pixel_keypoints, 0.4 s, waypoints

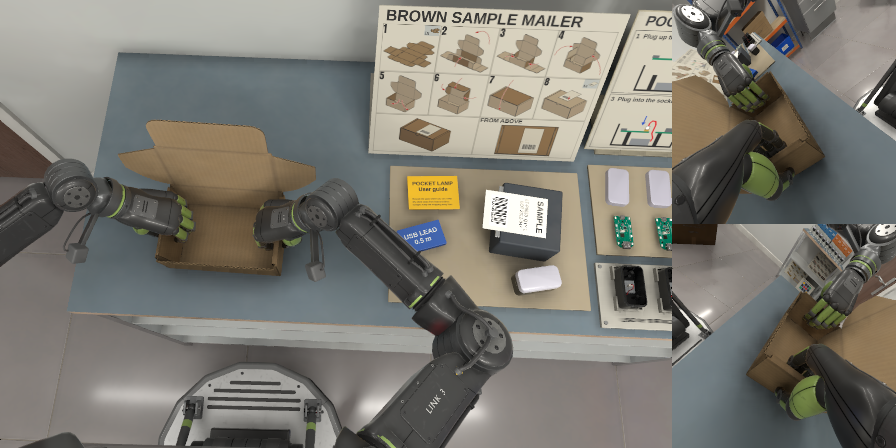R -102 37 1016, 5 30 95, -100 -6 7, 3, tips 16 42 121, 22 60 125, 4 61 124, -12 61 121, -28 80 109. L -313 21 1011, -5 30 95, -100 -8 -2, 12, tips 16 -35 122, 21 -62 123, 4 -63 123, -12 -63 121, -28 -65 109. Base. Camera 1014, 0 -31 -95

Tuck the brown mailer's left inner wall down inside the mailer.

R436502512452531510443531510t503524487i498481493m500492496r500498499l500500500 L315487508328517507338518507t502480493i499513497m501507498r500504499l500502500 B500500500
